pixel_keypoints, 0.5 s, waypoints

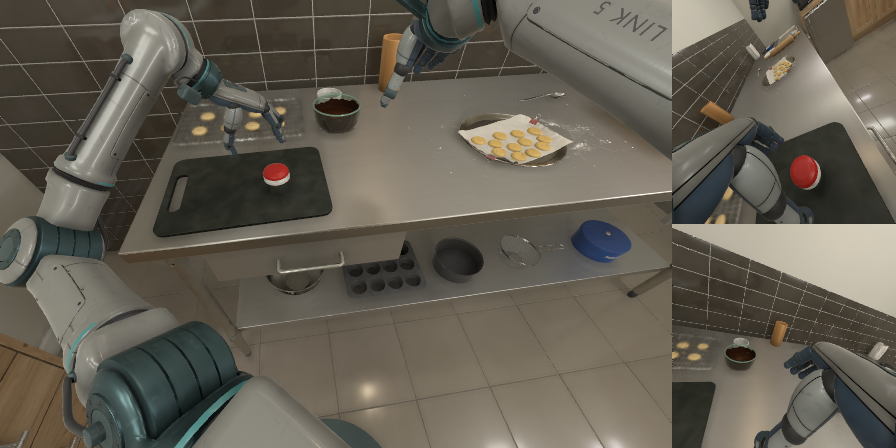R 100 -240 455, -27 35 89, 37 -82 44, 90, tips 15 -5 122, 21 99 120, 4 100 123, -12 100 119, -28 98 100. L -165 -169 583, -1 67 74, -86 37 -34, 90, tips 15 5 122, 21 -100 120, 4 -100 122, -12 -100 120, -28 -98 100. Camera 475, 0 -66 -75

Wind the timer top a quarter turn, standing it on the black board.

done
